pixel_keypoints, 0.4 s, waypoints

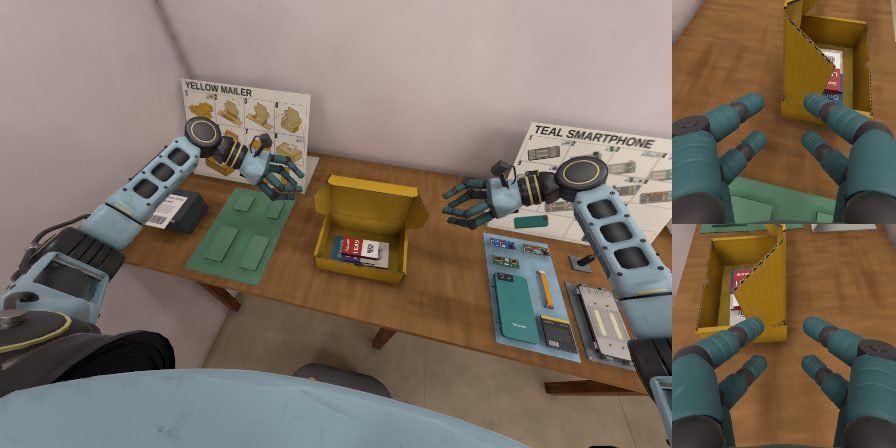R 274 -39 582, -76 18 63, 28 -78 56, 30, tips 19 -23 131, 19 23 131, -19 23 131, -19 -23 131. L -106 -99 622, 79 37 48, -3 81 -58, 30, tips 18 23 131, 19 -23 131, -19 -23 131, -19 24 131. Base. Head 12 55. Camera 629, 0 -57 -82

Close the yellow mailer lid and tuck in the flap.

R665445513606481505606457506t500499500i500501500m500500500r500500500 L422394522461448503468425509t500500499i500500500m500499500r500500500 B500500500
